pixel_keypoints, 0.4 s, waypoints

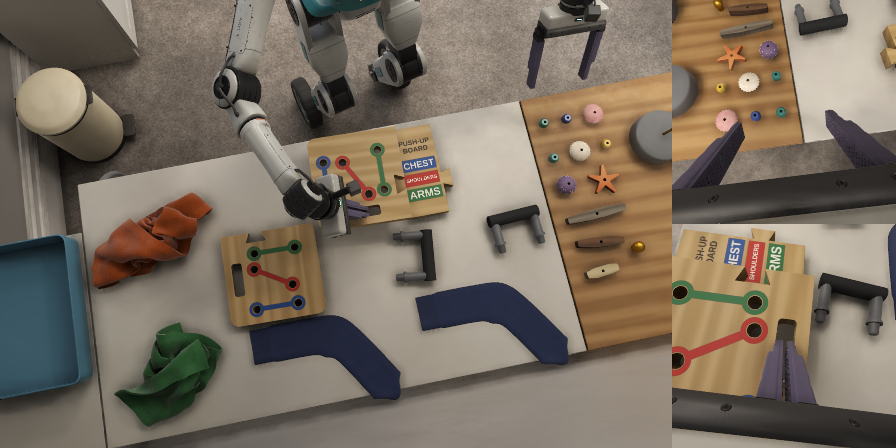R 63 -27 1235, 50 8 86, 15 97 -17, 4. L 514 -341 1206, 9 67 74, -98 18 -4, 114. Base. Camera 1282, 0 -17 -99

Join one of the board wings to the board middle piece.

R503474507525464508528494505 L753188492710269494766255493 B499500500
